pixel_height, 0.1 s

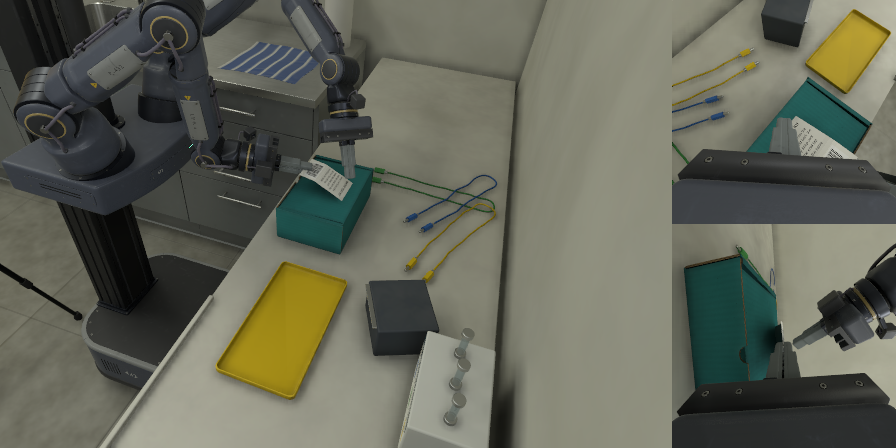R -33 595 877, 99 17 1, 17 -99 -4, 0. L 65 581 844, 15 82 -55, -97 0 -26, 0. Base. Camera 720, 4 66 75, 100 -6 0

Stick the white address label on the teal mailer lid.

R306172112500500500499 L346178120500500500501 B500500500
